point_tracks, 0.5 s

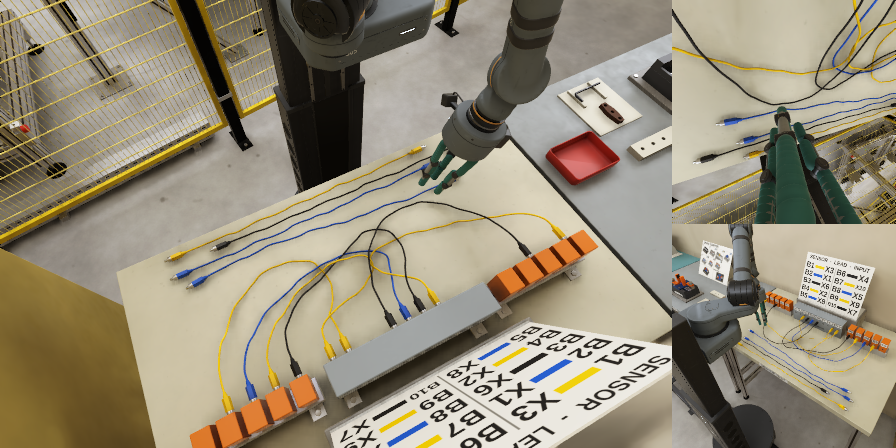R 218 -96 840, -22 46 86, -43 74 -51, 30. Base. Camera 1683, -4 -45 -89
0: (459.3, 146.2, 0.737)
1: (435.3, 172.7, 0.853)
2: (428.7, 188.0, 0.827)
base: (0.000, 0.000, 0.000)

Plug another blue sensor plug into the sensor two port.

0: (461.8, 139.5, 0.787)
1: (437.3, 166.8, 0.901)
2: (436.2, 182.5, 0.874)
